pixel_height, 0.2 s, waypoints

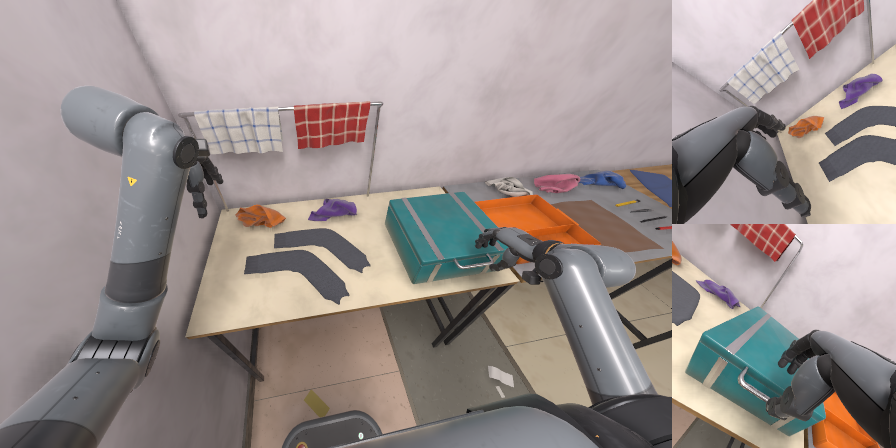R 417 494 375, -4 96 26, -16 -26 95, 48, tips 17 13 124, 26 77 125, 6 77 125, -15 77 121. L -285 307 400, 0 100 0, 17 0 -98, 96, tips 17 13 122, 29 -106 123, 6 -107 125, -18 -107 121. Base. Head -10 45. Camera 684, 0 71 71, 100 0 0

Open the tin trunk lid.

R486255183500500500493t500504500i500496500m500497500r500497500 L207193377 B500500500
